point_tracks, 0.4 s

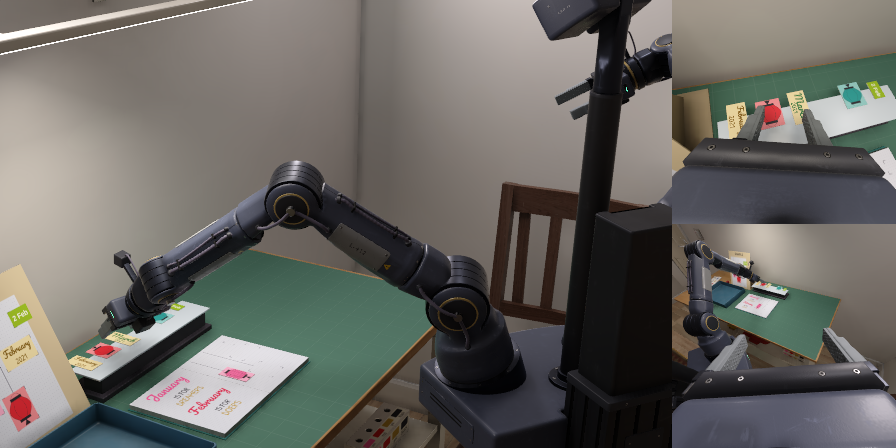R 478 -243 2019, -89 44 12, -5 -36 93, 110. L -427 202 1935, -51 46 73, 72 -24 65, 54. Base. Camera 984, 2 -94 -35
0: (622.3, 77.8, 2.004)
1: (576.9, 112.4, 1.958)
2: (559.8, 96.9, 2.079)
10: (139.8, 301.6, 1.847)
11: (133.6, 320.0, 1.959)
12: (100.9, 331.7, 1.911)
base: (0.000, 0.000, 0.000)

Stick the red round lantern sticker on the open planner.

0: (622.3, 77.9, 2.005)
1: (576.8, 112.4, 1.959)
2: (559.8, 96.9, 2.080)
10: (135.3, 300.9, 1.865)
11: (114.8, 321.8, 1.964)
12: (89.4, 336.8, 1.902)
